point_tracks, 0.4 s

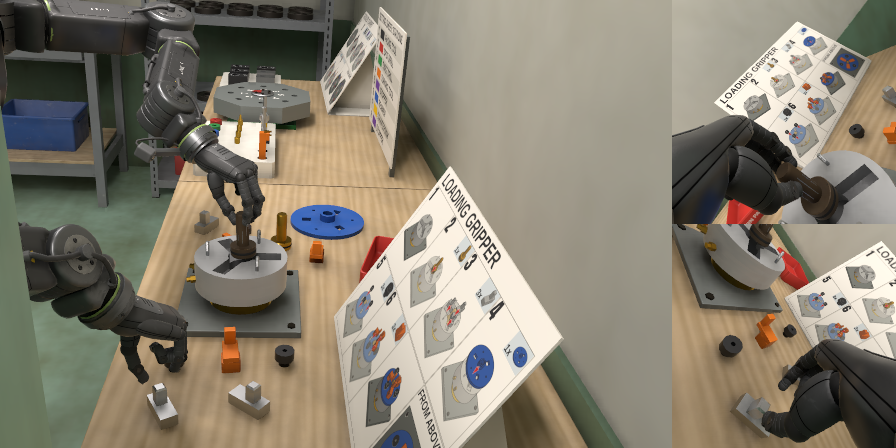R -216 177 807, -2 92 40, 83 -21 52, 15, tips 13 20 104, 13 59 105, 5 36 62, -9 34 55, -18 33 50. L -144 -9 1009, 21 93 30, -87 4 48, 11, tips 12 -26 104, 20 -51 105, 4 -49 105, -8 -34 49, -18 -34 44. Base. Camera 1447, 7 -90 -43
0: (148.7, 281.4, 0.760)
1: (143.8, 372.9, 0.798)
2: (171.4, 363.7, 0.816)
3: (0.013, 0.020, 0.104)
4: (0.013, 0.059, 0.105)
5: (0.005, 0.036, 0.062)
6: (-0.009, 0.034, 0.055)
7: (-0.018, 0.033, 0.050)
10: (219.9, 140.5, 0.973)
11: (232.3, 217.3, 1.016)
12: (249.0, 216.3, 1.001)
13: (0.012, -0.026, 0.104)
14: (0.020, -0.051, 0.105)
15: (0.004, -0.049, 0.105)
16: (-0.008, -0.034, 0.049)
17: (-0.018, -0.034, 0.044)
base: (0.000, 0.000, 0.000)

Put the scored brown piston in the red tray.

0: (148.8, 281.6, 0.760)
1: (144.1, 372.9, 0.799)
2: (171.3, 363.9, 0.816)
4: (0.012, 0.059, 0.105)
7: (-0.017, 0.033, 0.050)
10: (219.6, 135.2, 0.970)
11: (235.0, 212.3, 1.010)
12: (245.7, 211.6, 1.000)
13: (0.015, -0.053, 0.092)
14: (0.018, -0.036, 0.099)
15: (0.004, -0.037, 0.099)
16: (-0.008, -0.035, 0.047)
17: (-0.018, -0.035, 0.043)
